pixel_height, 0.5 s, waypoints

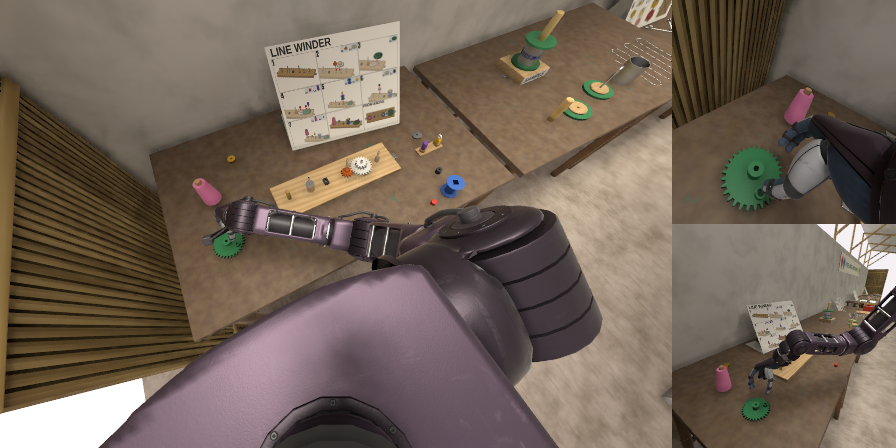R -301 599 250, -28 94 -19, -56 0 83, 46, tips 13 10 105, 20 69 105, 6 69 105, -9 33 56, -18 33 50. Base. Head -30 66. Camera 669, 0 91 41, 100 0 0

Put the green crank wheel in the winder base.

R224238039500521500483t500507499i500493500m500494499r500501499l500500500 B500500500
